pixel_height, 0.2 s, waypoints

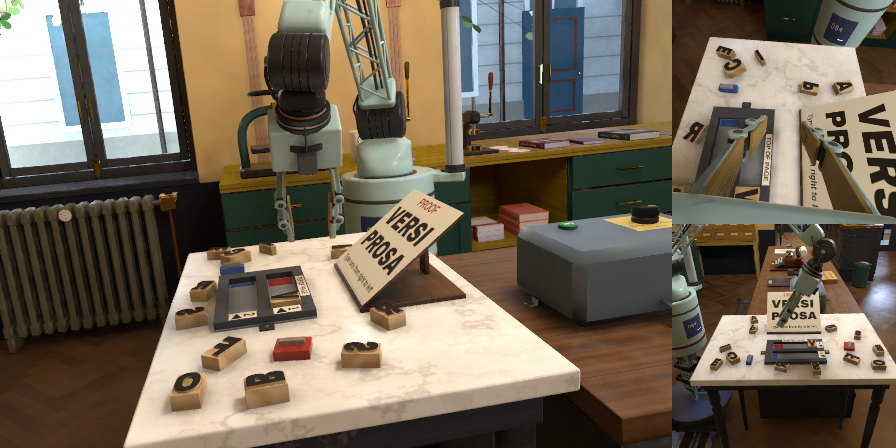R -68 241 1036, -5 87 49, 100 1 8, 68. Base. Camera 356, -2 23 97, 100 8 0

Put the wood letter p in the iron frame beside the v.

R320218116502504499500 B500500500
